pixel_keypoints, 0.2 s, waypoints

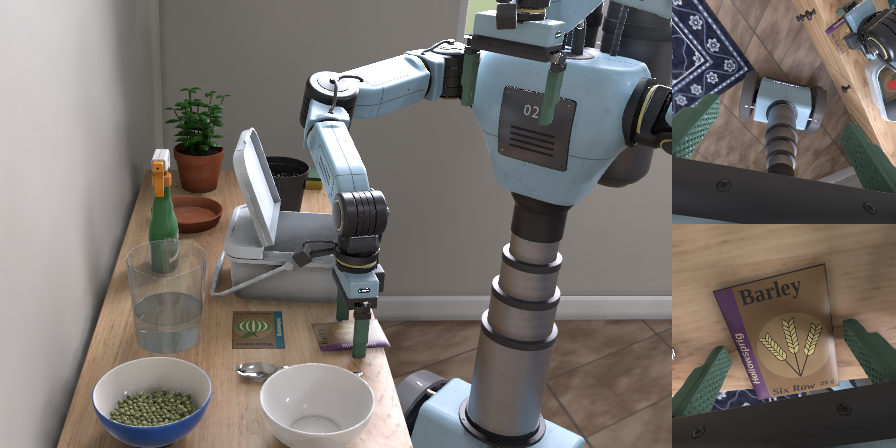R 24 174 1244, -6 91 41, -22 -41 88, 101. L 237 -164 1067, -6 91 41, -78 -30 55, 110. Camera 678, 6 -91 -41

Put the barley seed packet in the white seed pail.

R518561500521685507506635494
